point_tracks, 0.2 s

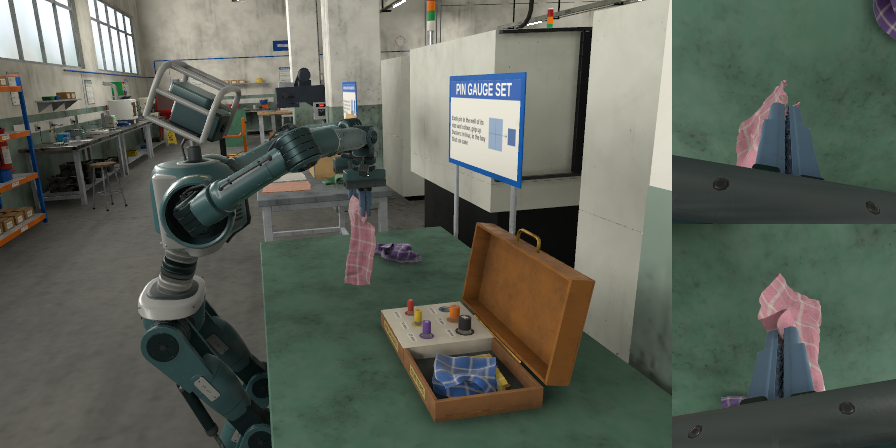R 82 -34 1474, 5 96 26, -98 9 -15, 3. L 53 -96 1689, 4 96 26, 99 -8 14, 2. Base. Camera 634, -5 -96 -26
0: (363.1, 168.4, 1.442)
1: (368.4, 210.5, 1.476)
2: (360.4, 211.2, 1.472)
10: (350.1, 155.8, 1.657)
11: (354.8, 192.8, 1.691)
12: (348.1, 193.3, 1.688)
base: (0.000, 0.000, 0.000)

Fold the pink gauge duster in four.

0: (369.2, 157.5, 1.434)
1: (374.2, 200.2, 1.467)
2: (367.0, 200.8, 1.464)
10: (355.2, 146.3, 1.650)
11: (359.5, 183.7, 1.683)
12: (353.4, 184.2, 1.680)
